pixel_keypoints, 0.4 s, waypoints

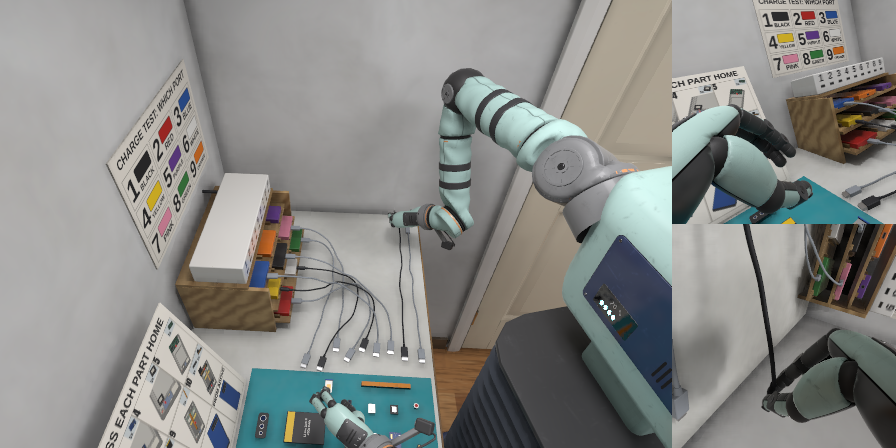R 168 -20 1153, -8 -17 98, -99 10 -6, 0, tips 12 31 105, 13 49 106, 5 37 56. L -1 305 730, -17 -1 99, 84 52 15, 26, tips 13 -20 104, 18 -58 105, 4 -58 105. Base. Camera 875, 0 -70 -71

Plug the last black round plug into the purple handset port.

R573472468558463470549468466t502509497i502491497m500500499 L512811500510769500486750499t500500500i500500500m500500500 B500500500
